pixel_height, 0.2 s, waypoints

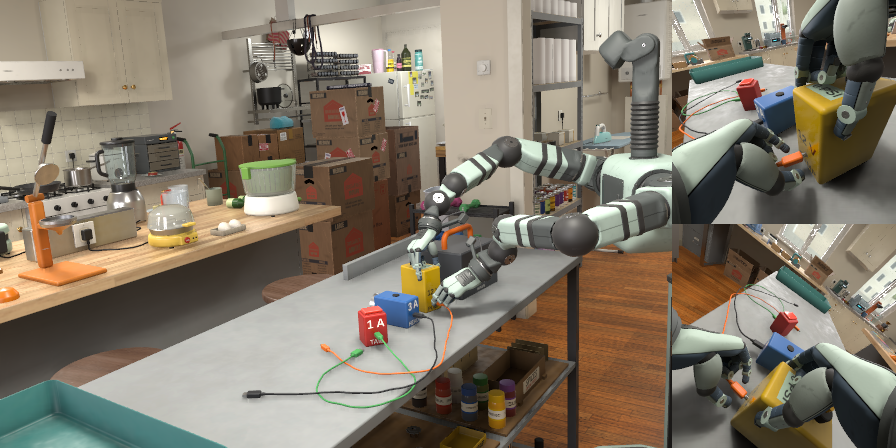R 202 473 1603, 11 97 -22, -79 -5 -61, 39, tips 10 1 104, 12 68 108, 5 39 57, -9 36 47. L 230 538 1576, -39 77 50, 79 0 62, 15, tips 12 -21 104, 13 -61 105, 6 -36 61, -9 -34 53. Base. Camera 573, -1 20 98, 100 7 0

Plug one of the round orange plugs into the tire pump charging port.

R430281076502500493485t506545491i503468493m500499498r500500501 L442301033500500500499t500500500i500503500m500500502r500500501 B500500500
